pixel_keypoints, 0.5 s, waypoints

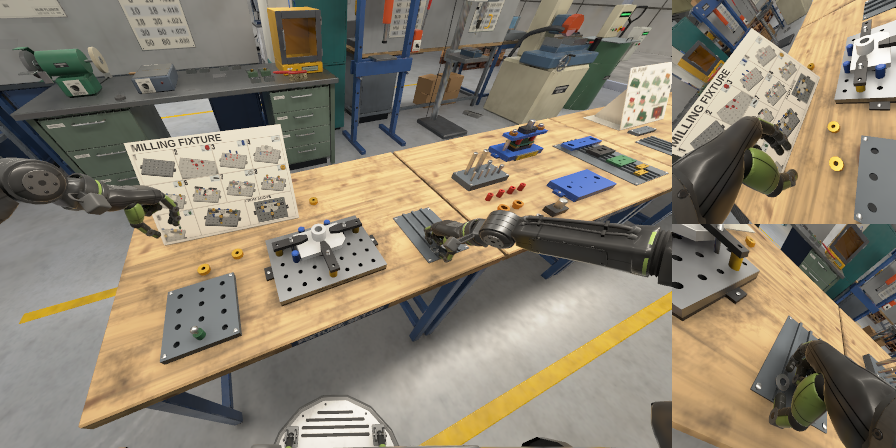R 297 79 693, 0 69 72, -36 -67 64, 21, tips 17 22 107, 17 72 108, 6 43 74, -10 41 66, -22 39 60. L -410 7 552, 0 70 72, -40 66 -64, 29, tips 15 -25 124, 23 -69 125, 6 -69 126, -10 -40 66, -21 -39 60. Base. Head -1 46. Camera 565, 0 -69 -72

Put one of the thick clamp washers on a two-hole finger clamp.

R611497501601544505594533497t501505500i502491500m500500501l500500500 L297442500319513500337493500t500500500i500499500m500500500r500500500l500500500 B500500500
